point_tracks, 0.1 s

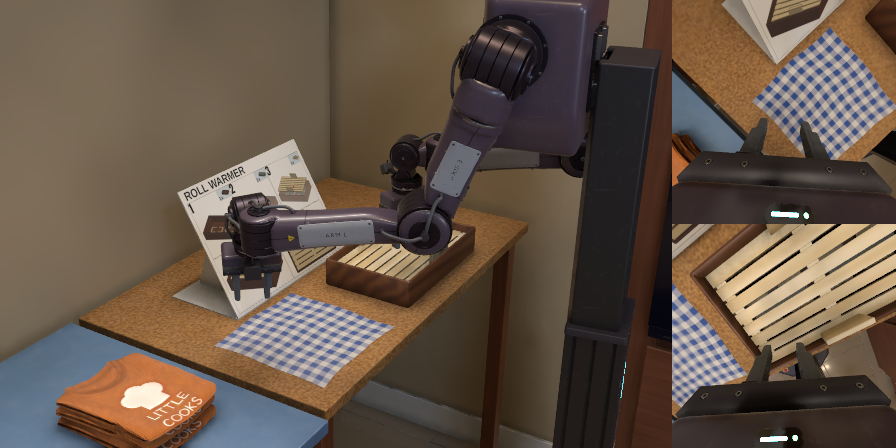R 153 37 2065, 0 91 41, 85 -21 49, 34. L -165 134 1813, -4 74 67, 99 -7 14, 47. Base. Camera 1002, 0 -91 -41
0: (405.2, 189.7, 2.016)
1: (393.4, 242.1, 2.051)
2: (413.1, 236.7, 2.078)
10: (250.1, 247.0, 1.733)
11: (268.1, 289.8, 1.818)
12: (234.2, 292.4, 1.809)
base: (0.000, 0.000, 0.000)

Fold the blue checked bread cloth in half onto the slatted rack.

0: (399.9, 191.5, 2.008)
1: (389.1, 244.8, 2.040)
2: (407.1, 237.8, 2.074)
10: (252.5, 251.5, 1.738)
11: (272.9, 297.4, 1.814)
12: (239.0, 297.5, 1.814)
